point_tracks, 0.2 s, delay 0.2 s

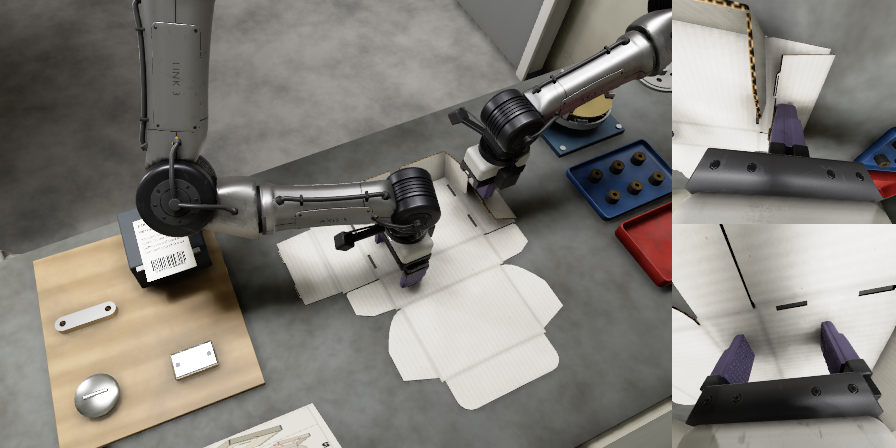R 107 56 967, -2 52 85, -42 -78 47, 83. L 265 -67 1012, -3 52 85, 91 -34 23, 0. Base. Camera 866, 2 -52 -85
0: (406.2, 218.6, 0.865)
1: (411.8, 280.4, 0.943)
2: (383.4, 231.9, 0.991)
10: (501.3, 142.4, 0.910)
11: (487.5, 183.7, 1.014)
12: (478.0, 187.3, 1.010)
base: (0.000, 0.000, 0.000)

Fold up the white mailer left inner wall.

0: (404.9, 221.6, 0.874)
1: (410.5, 282.9, 0.952)
2: (382.4, 234.3, 1.000)
10: (547.3, 132.2, 0.853)
11: (527.8, 177.0, 0.958)
12: (517.8, 180.8, 0.953)
